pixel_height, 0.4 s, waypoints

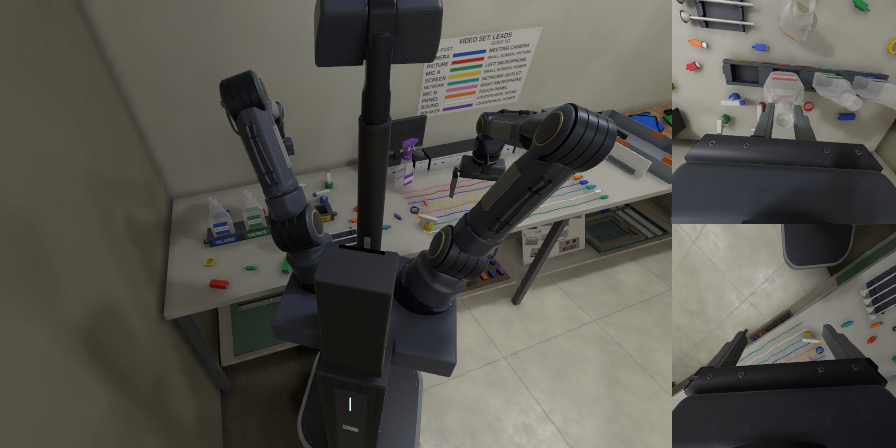R 385 651 798, 0 100 0, -97 0 24, 110. L -221 712 1033, 0 100 0, -96 0 -28, 26. Base. Camera 970, -2 69 73, 100 3 0

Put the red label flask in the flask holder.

R472195319 L279176237500500500490 B500500500
